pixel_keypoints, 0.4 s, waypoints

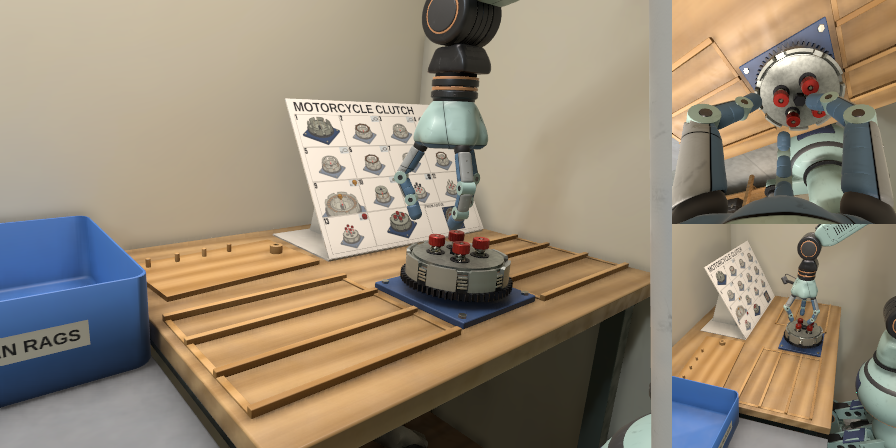R 148 -15 659, -4 97 23, 95 11 -31, 57, tips 0 -37 146, 32 18 146, -31 18 146. Base. Camera 258, 4 -97 -24

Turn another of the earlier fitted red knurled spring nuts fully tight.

R655268436612410441677417436t500499500i502501500m498501500
